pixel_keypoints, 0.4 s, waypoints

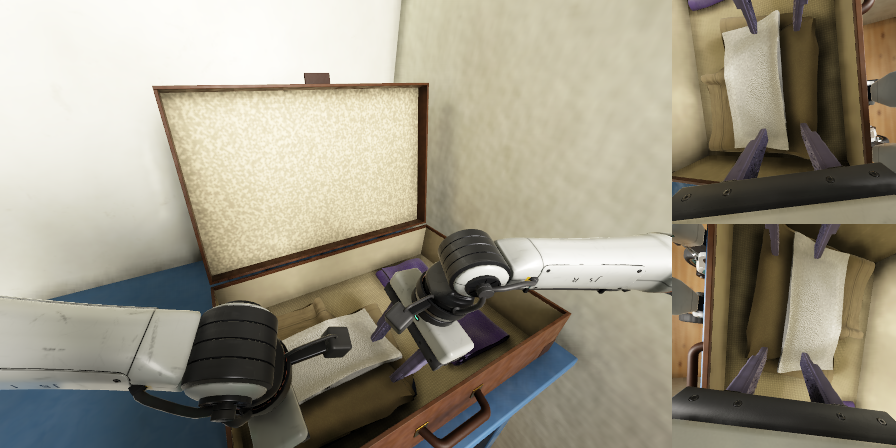R 93 233 461, -24 73 64, -38 -68 63, 60. L -75 273 393, 1 67 74, 46 65 -60, 60. Base. Head -24 30. Camera 511, 0 -87 -50

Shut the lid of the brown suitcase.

R584614447566705453542639458 L429711430 B500500500 E501500
